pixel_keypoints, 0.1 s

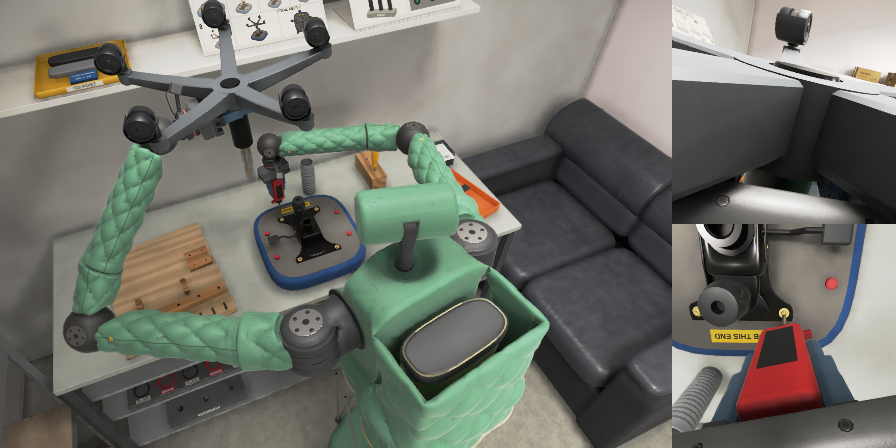R -226 -134 1795, 3 68 74, -81 45 -38, 42. L -220 -287 1109, 87 -42 27, 49 63 -60, 49. Base. Camera 2251, -3 -67 -74

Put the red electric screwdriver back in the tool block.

R436405494446438493435446496 L359344496411325499402307494 B500500500
